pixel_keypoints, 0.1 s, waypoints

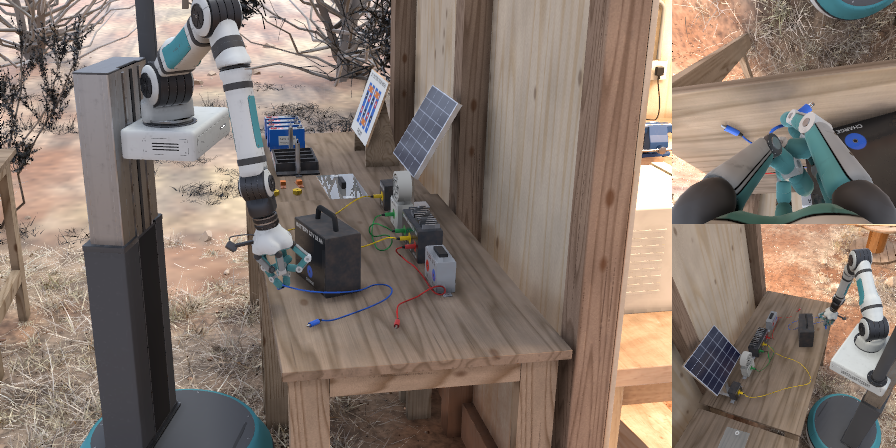R -130 141 2095, 22 92 33, 78 -37 50, 33, tips 0 32 91, 9 -5 148, 7 13 151, -16 22 108, 18 6 106. Base. Camera 897, -1 -94 -33

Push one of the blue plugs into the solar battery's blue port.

R429519506436586515451578504t500496510i499504499m499495498r500500500l505502485 B500501500
